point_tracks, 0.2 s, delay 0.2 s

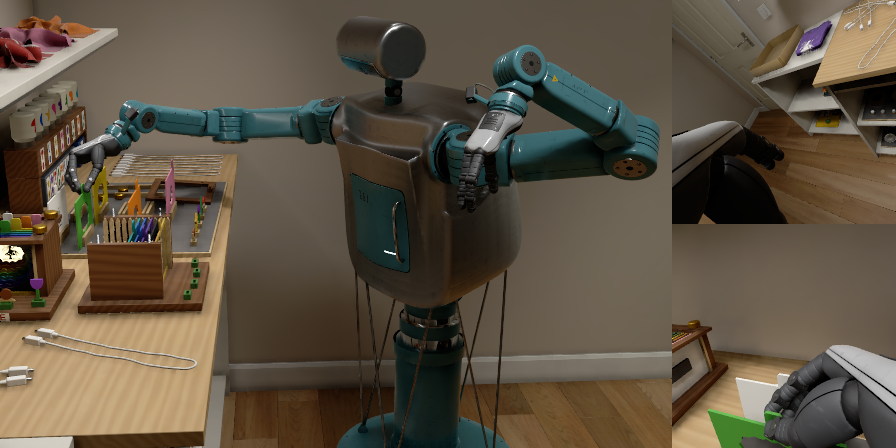R -551 -81 1971, 3 88 -47, -100 1 -5, 0, tips 15 41 124, 24 54 125, 6 55 125. L 237 -48 1486, 0 95 30, 52 -25 81, 96, tips 15 12 123, 21 -106 124, 4 -106 125. Base. Camera 638, 1 -96 -30
0: (87.6, 139.6, 2.027)
1: (87.1, 185.8, 1.972)
2: (77.8, 185.9, 1.971)
3: (0.015, 0.041, 0.124)
4: (0.024, 0.054, 0.125)
5: (0.006, 0.055, 0.125)
10: (482.8, 121.5, 1.450)
11: (492.4, 185.9, 1.533)
12: (464.5, 201.7, 1.439)
13: (0.015, 0.012, 0.123)
14: (0.021, -0.106, 0.124)
15: (0.004, -0.106, 0.125)
base: (0.000, 0.000, 0.000)

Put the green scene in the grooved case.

0: (86.7, 127.8, 2.019)
1: (86.1, 173.9, 1.964)
2: (76.8, 174.0, 1.963)
3: (0.016, 0.051, 0.121)
4: (0.023, 0.050, 0.124)
5: (0.006, 0.050, 0.123)
10: (482.9, 121.6, 1.450)
11: (492.5, 186.0, 1.533)
12: (464.6, 201.8, 1.439)
